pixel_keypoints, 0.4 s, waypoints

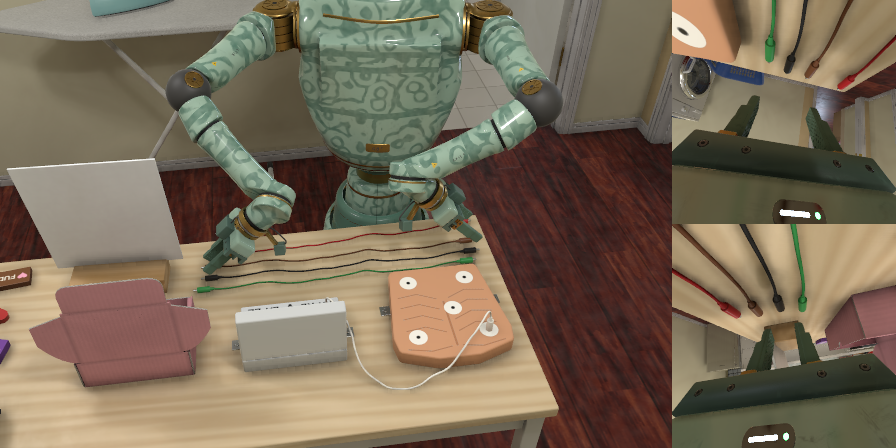R -270 81 1477, -69 60 40, 14 66 -74, 30. L 294 2 1508, 71 46 53, -14 -65 75, 66. Base. Camera 1080, -2 -75 -66

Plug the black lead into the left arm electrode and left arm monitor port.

R411507502375546500375567504 L598463502629492492635513512 B500500500
